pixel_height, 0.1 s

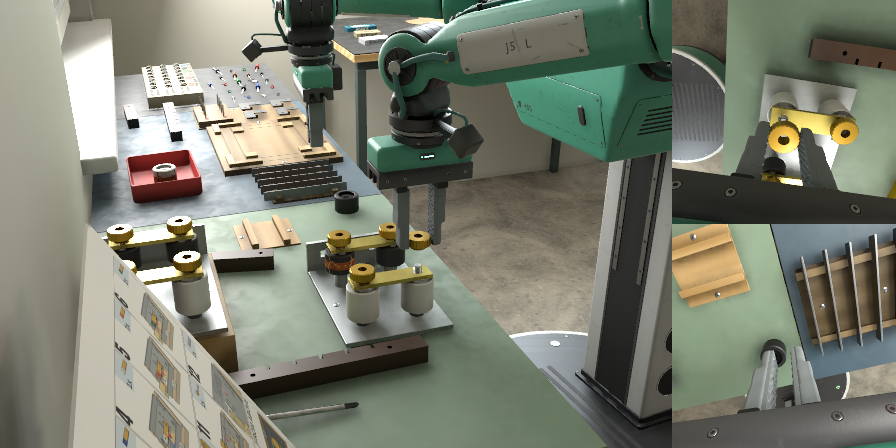R -45 381 1162, 1 100 -1, -18 1 98, 15. L 86 389 805, 0 100 0, -97 0 -25, 29. Base. Camera 504, -1 42 91, 100 3 0

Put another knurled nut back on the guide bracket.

R314136122 L417249095500500501471 B500500500
